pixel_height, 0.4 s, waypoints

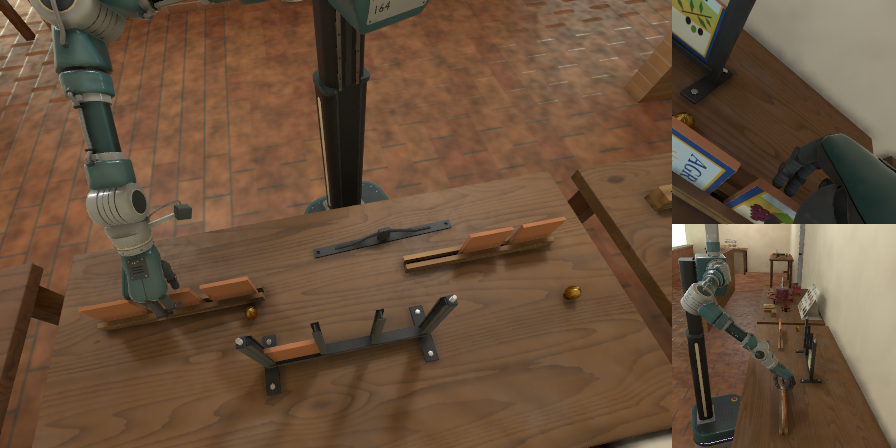R -363 680 224, -1 100 1, 19 1 -98, 28, tips 15 26 124, 23 69 125, 6 69 125, -10 40 66, -22 39 59. Base. Camera 775, -3 87 50, 100 3 0

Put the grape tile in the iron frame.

R173294095500500500491t500507499i500496499m500495499r500500499l501501500 B500500500
